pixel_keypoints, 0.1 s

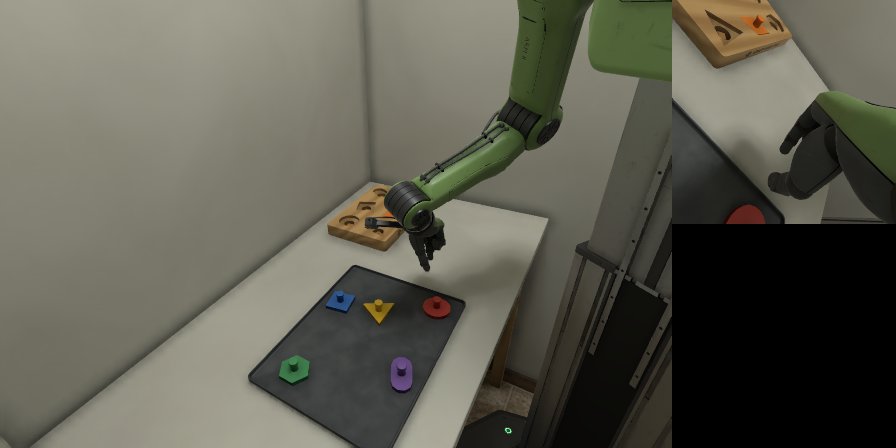R 209 82 870, 26 87 42, 39 -50 78, 14, tips 15 26 124, 15 67 125, 6 44 74, -10 40 66. Base. Camera 632, -9 -85 -52

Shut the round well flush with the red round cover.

R583510467595587464599575457t500500500i500499500m500500500r500500500 B500500500
